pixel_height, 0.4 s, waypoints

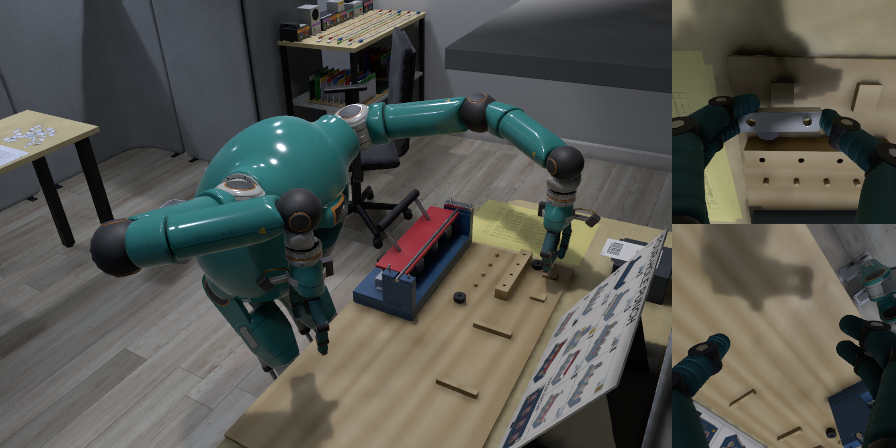R -92 691 800, -1 100 0, -36 0 93, 90, tips 0 -54 145, 12 53 147, -12 53 147. L 431 791 1103, 0 100 -1, -58 0 -82, 54, tips 0 36 145, 12 -27 145, -12 -42 147. Base. Camera 852, -4 52 86, 100 7 0

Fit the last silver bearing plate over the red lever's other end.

R311325162500500500501t500500500i500501500m500501500 L534233138501526500488t500493499i500494501m500512499 B499500500
